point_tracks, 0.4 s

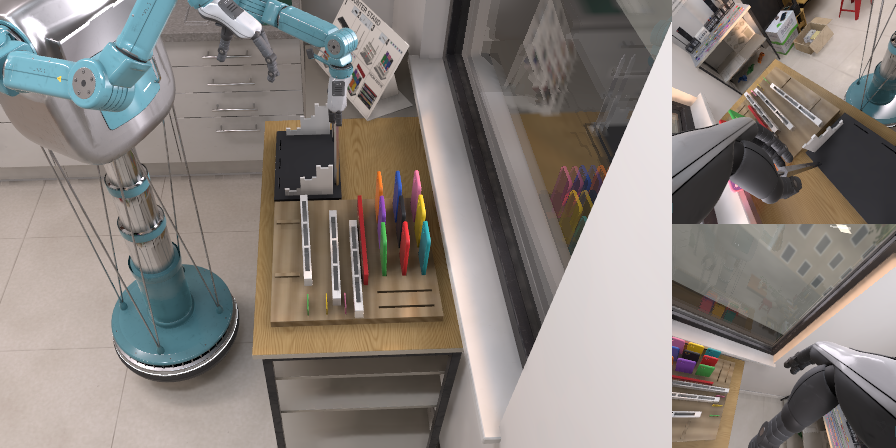R -170 -306 1232, 1 67 75, 89 34 -31, 96, tips 15 -12 123, 21 106 124, 4 106 125. L -1 -316 1841, 1 30 95, 2 -95 30, 22, tips 15 -28 124, 21 -65 125, 4 -65 125. Base. Camera 1466, 0 -67 -75
0: (238.8, 5.7, 1.143)
1: (220.8, 55.4, 1.250)
2: (272.2, 71.2, 1.215)
3: (0.015, -0.012, 0.123)
4: (0.021, 0.106, 0.124)
5: (0.004, 0.106, 0.125)
10: (334.0, 91.9, 1.726)
11: (334.8, 106.1, 1.847)
12: (334.5, 119.3, 1.834)
13: (0.015, -0.028, 0.124)
14: (0.021, -0.065, 0.125)
15: (0.004, -0.065, 0.125)
base: (0.000, 0.000, 0.000)

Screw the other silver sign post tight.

10: (349.8, 86.8, 1.741)
11: (330.0, 107.7, 1.843)
12: (340.7, 117.1, 1.841)
13: (0.015, -0.029, 0.124)
15: (0.004, -0.064, 0.125)
